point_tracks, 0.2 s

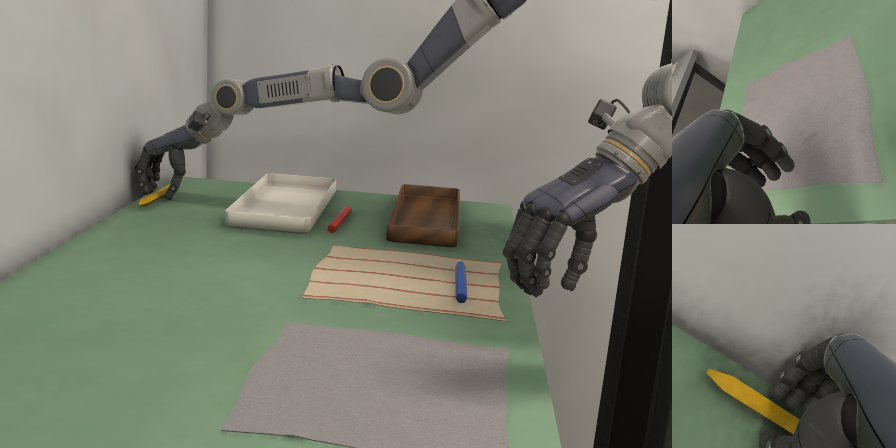R -341 -65 1558, -20 93 30, -96 -25 15, 28, tips 15 25 124, 21 68 125, 4 68 125, -12 69 122, -28 71 110. L 229 58 880, -7 96 26, 97 1 23, 35, tips 15 -21 125, 21 -72 125, 4 -72 125, -13 -73 122, -28 -74 109. Base. Camera 1176, 5 -96 -27
0: (166.2, 128.5, 1.523)
1: (168.8, 192.2, 1.555)
2: (145.8, 186.0, 1.562)
3: (0.015, 0.025, 0.124)
4: (0.021, 0.068, 0.125)
5: (0.004, 0.068, 0.125)
6: (-0.012, 0.069, 0.122)
7: (-0.028, 0.071, 0.110)
10: (562.7, 168.2, 0.848)
11: (569.5, 276.6, 0.887)
12: (522.7, 276.7, 0.874)
13: (0.015, -0.021, 0.125)
14: (0.021, -0.072, 0.125)
15: (0.004, -0.072, 0.125)
16: (-0.013, -0.073, 0.122)
17: (-0.028, -0.074, 0.109)
base: (0.000, 0.000, 0.000)

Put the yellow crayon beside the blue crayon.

0: (165.1, 130.5, 1.524)
1: (171.7, 194.1, 1.554)
2: (148.5, 189.5, 1.562)
5: (0.004, 0.069, 0.125)
7: (-0.028, 0.072, 0.110)
10: (562.8, 168.1, 0.848)
11: (569.7, 276.6, 0.887)
12: (522.6, 276.7, 0.874)
15: (0.004, -0.073, 0.125)
16: (-0.013, -0.072, 0.122)
17: (-0.028, -0.075, 0.109)
